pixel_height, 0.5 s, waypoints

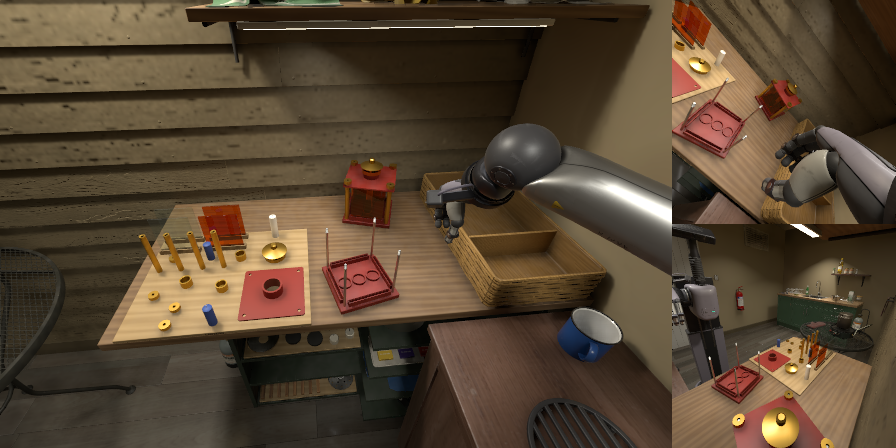R 184 319 398, 0 100 0, -2 0 100, 27, tips 12 20 104, 18 59 105, 3 59 105, -10 59 102. Base. Camera 594, 0 61 79, 100 0 0

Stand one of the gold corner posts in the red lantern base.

R439227276500500500501t500500500i500499500m500500500r500500500
